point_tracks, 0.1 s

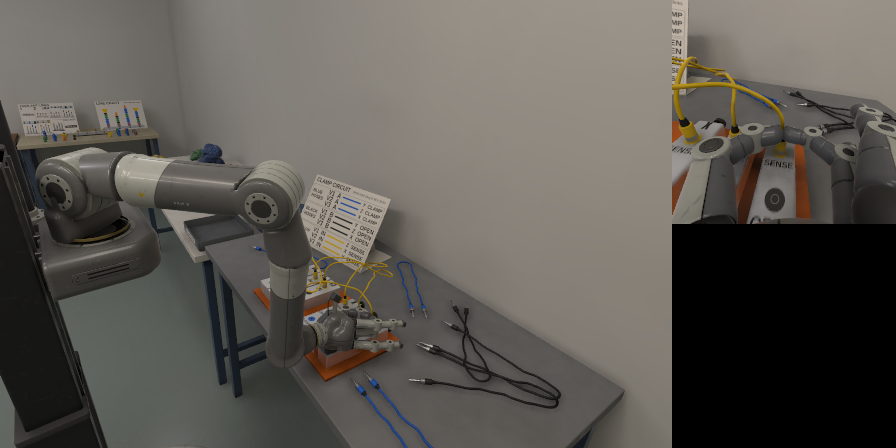R 101 261 1055, 79 -8 60, 60 26 -75, 0, tips 0 -13 159, 30 95 176, 0 8 162, -30 97 175. Base. Camera 1619, 3 -91 -41
0: (337.3, 327.6, 0.983)
1: (369.0, 315.5, 1.063)
2: (373.9, 318.8, 1.048)
3: (0.000, -0.013, 0.159)
4: (0.030, 0.095, 0.176)
5: (0.000, 0.008, 0.162)
6: (-0.030, 0.097, 0.175)
base: (0.000, 0.000, 0.000)

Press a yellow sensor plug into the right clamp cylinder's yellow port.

0: (336.0, 326.2, 0.979)
1: (368.0, 315.3, 1.059)
2: (372.8, 318.6, 1.044)
3: (0.000, -0.015, 0.156)
4: (0.030, 0.112, 0.167)
5: (0.000, 0.009, 0.157)
6: (-0.030, 0.117, 0.163)
